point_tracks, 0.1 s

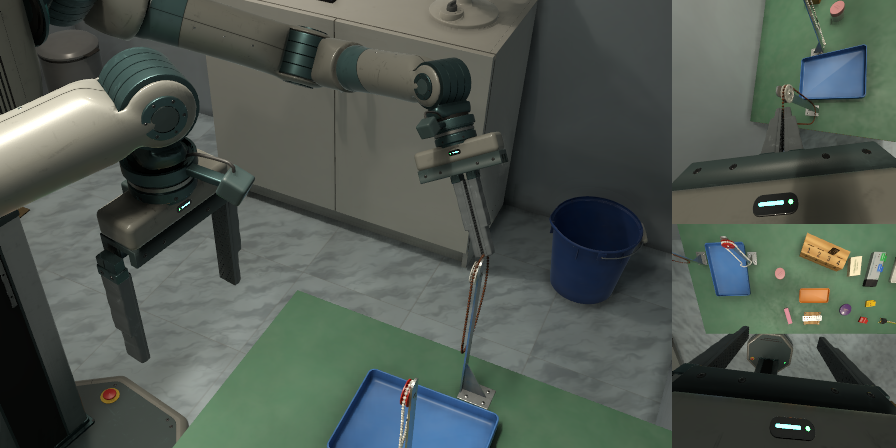R -161 90 839, 0 77 64, -59 52 -62, 128. L 225 37 1193, 25 97 3, -88 21 43, 3. Camera 1083, 0 -77 -64
0: (169.3, 220.9, 0.762)
1: (231.1, 268.5, 0.885)
2: (133.0, 349.8, 0.793)
10: (463.1, 170.8, 1.190)
11: (475.2, 248.7, 1.198)
12: (489.8, 245.6, 1.188)

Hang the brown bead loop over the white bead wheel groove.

0: (169.0, 220.9, 0.762)
1: (230.9, 268.4, 0.885)
2: (132.8, 349.8, 0.793)
10: (462.9, 173.7, 1.196)
11: (476.2, 251.2, 1.202)
12: (488.9, 248.4, 1.193)
